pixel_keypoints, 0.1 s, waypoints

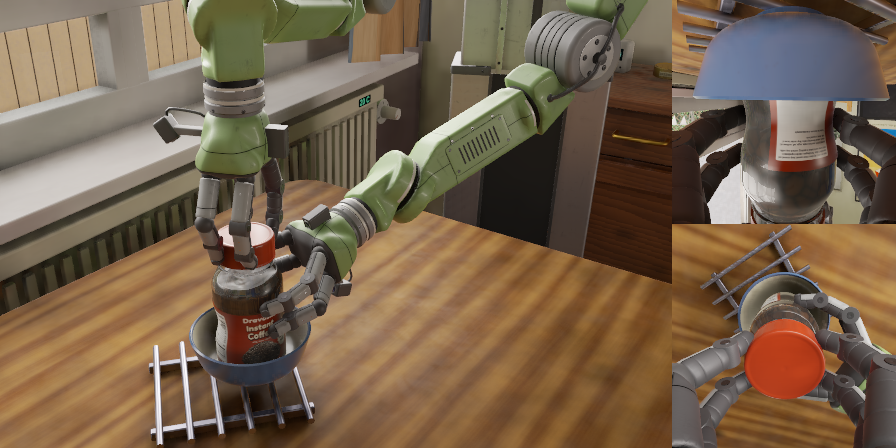R -99 19 792, 1 90 44, 25 -43 87, 47, tips 19 -31 145, 18 33 146, -18 32 146, -18 -32 146. L -98 89 833, -71 54 -44, 66 31 -68, 63, tips 18 43 146, 18 -36 146, -18 -39 146, -18 47 147. Camera 1319, 0 -90 -44

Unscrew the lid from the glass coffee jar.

R400367499411539507405507492t499533487i500452477m500452476r500547477 L489527499431632506397597494t500464490i499548479m499552478r499447483
